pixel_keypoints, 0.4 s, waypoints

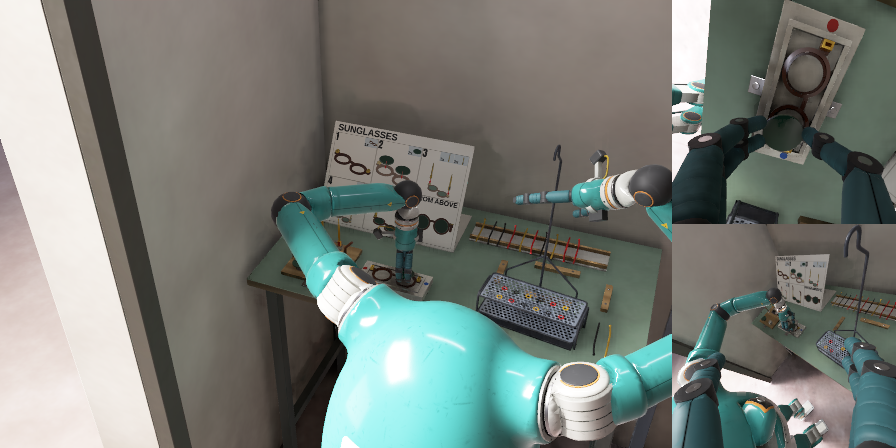R 416 -39 1450, -46 10 88, 89 9 46, 126, tips 0 -75 146, 12 74 147, -12 74 147. L 181 123 1965, 3 83 56, 18 -56 81, 39, tips 0 28 145, 12 -27 146, -12 -28 146. Base. Camera 1312, -3 -81 -58

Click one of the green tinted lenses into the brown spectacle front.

R760456500684463500740474500 L569515503569562501567579507t500491497i500507499m500507499 B499500500
